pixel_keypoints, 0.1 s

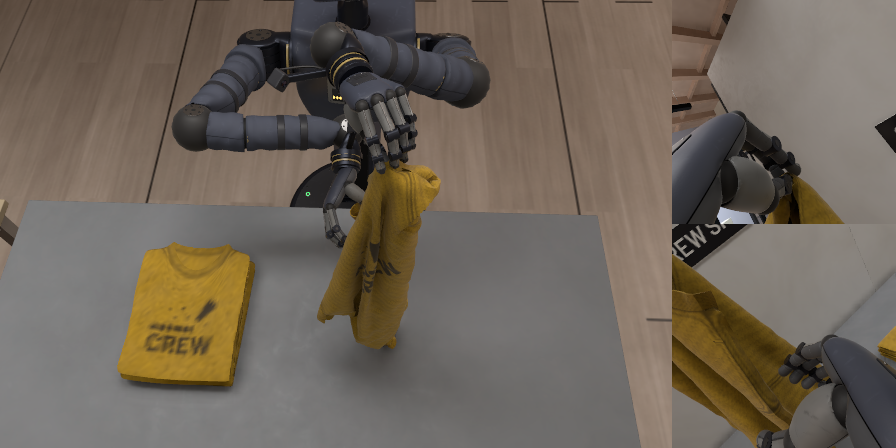R 54 16 1137, 58 80 -12, -80 54 -26, 60, tips 15 10 125, 21 84 125, 4 84 125, -12 85 122, -28 87 109. L 66 -85 781, 34 94 4, -15 1 99, 0, tips 12 -43 123, 24 -52 126, 4 -56 125, -12 -49 122, -28 -50 109. Base. Camera 2179, -4 -48 -88

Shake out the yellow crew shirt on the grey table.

R498456495550510496516546495t500500500i500500500m500501500r500500500 L516282500t507474487i496517492m500507497r500499500l500500500
